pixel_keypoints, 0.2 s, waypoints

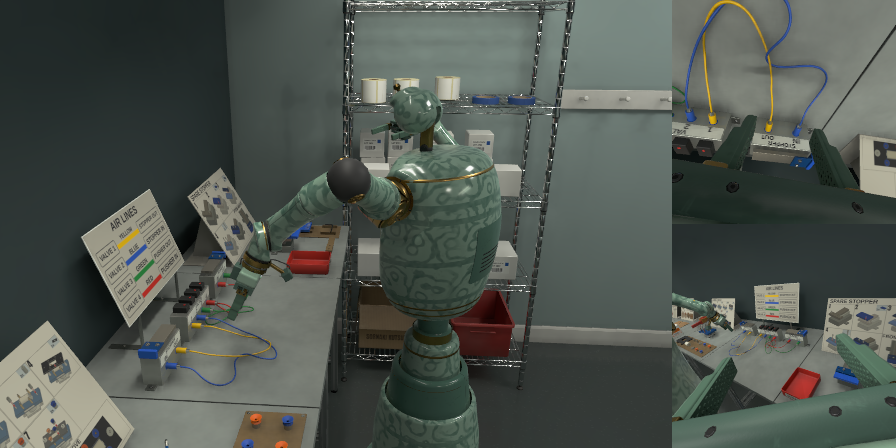R 177 -330 2038, -83 33 -44, -54 -30 79, 110. L -250 213 1393, -41 88 25, -6 25 -97, 59. Base. Camera 834, 0 -94 -34

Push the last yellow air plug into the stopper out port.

R572352500558369500536360500 L422560497401632497408613497 B500500500
